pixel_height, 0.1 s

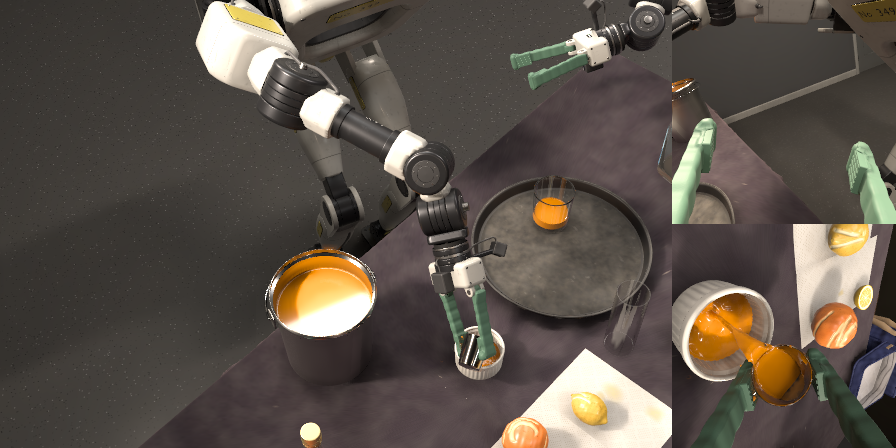R 144 1495 907, 20 71 -68, 57 -65 -51, 42. L 290 1381 1484, -96 19 -22, -12 43 89, 124. Camera 1585, -5 78 63, 100 7 0

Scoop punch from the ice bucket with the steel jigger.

R476347091485492506494 L524070204
